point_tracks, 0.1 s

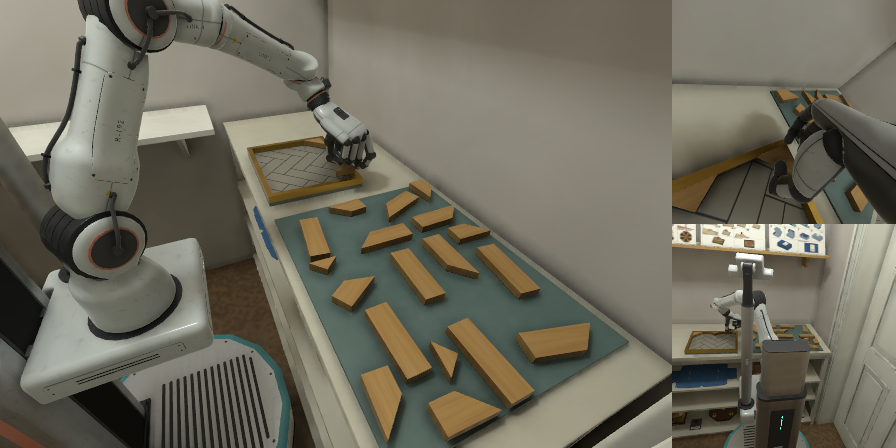R 39 -168 927, 2 78 62, 88 28 -38, 21, tips 24 37 155, 24 95 157, 9 64 89, -15 61 80, -31 59 72. Base. Camera 1326, 0 -79 -61
0: (348.7, 127.7, 0.852)
1: (342.1, 165.4, 0.935)
2: (354.4, 168.3, 0.919)
3: (0.024, 0.037, 0.155)
4: (0.024, 0.095, 0.157)
5: (0.009, 0.064, 0.089)
6: (-0.015, 0.061, 0.080)
7: (-0.031, 0.059, 0.072)
base: (0.000, 0.000, 0.000)

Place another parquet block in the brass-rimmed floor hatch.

0: (348.6, 127.8, 0.852)
1: (344.2, 166.0, 0.931)
2: (352.1, 167.9, 0.922)
3: (0.025, 0.049, 0.151)
4: (0.026, 0.083, 0.152)
5: (0.009, 0.064, 0.090)
6: (-0.015, 0.062, 0.079)
7: (-0.031, 0.059, 0.073)
